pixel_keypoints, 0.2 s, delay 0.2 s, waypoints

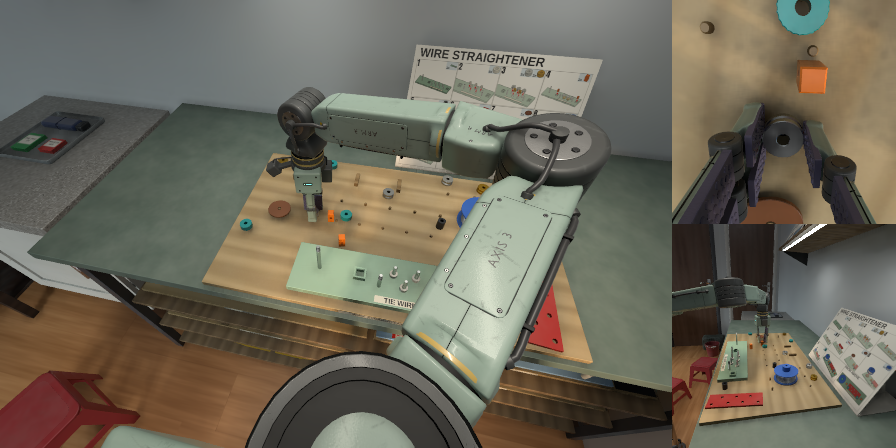R -55 -34 704, 0 63 78, -1 78 -63, 26. Base. Camera 1316, 0 -63 -77

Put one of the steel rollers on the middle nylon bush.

R474407462478459464477478469 B500500500
